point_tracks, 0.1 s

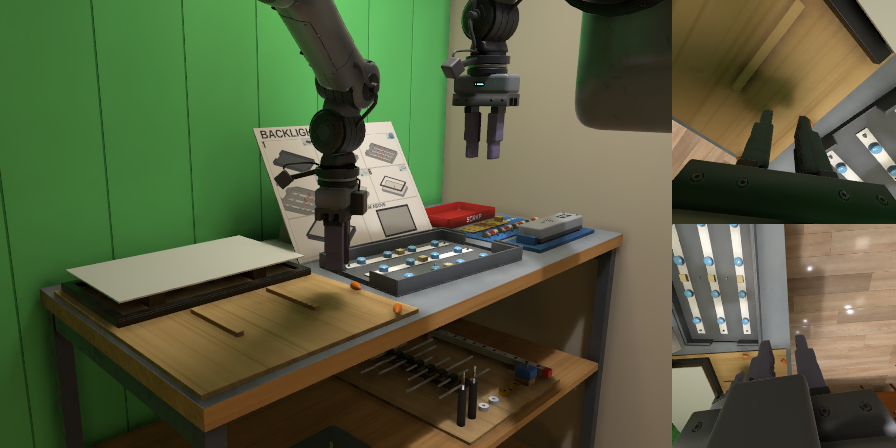R 243 -121 965, 0 98 22, 77 14 -62, 27. L 3 58 953, 0 98 22, 26 -21 94, 27. Base. Camera 342, 0 -97 -22
0: (485.8, 75.4, 0.939)
1: (468.8, 149.1, 0.980)
2: (495.0, 150.9, 0.951)
10: (336.5, 185.6, 0.927)
11: (340.2, 254.3, 0.976)
12: (332.7, 262.1, 0.931)
base: (0.000, 0.000, 0.000)

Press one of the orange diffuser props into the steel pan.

0: (486.5, 83.7, 0.957)
1: (470.7, 155.5, 1.001)
2: (494.3, 157.9, 0.966)
10: (339.0, 185.7, 0.935)
11: (344.5, 253.9, 0.982)
12: (333.0, 261.2, 0.940)
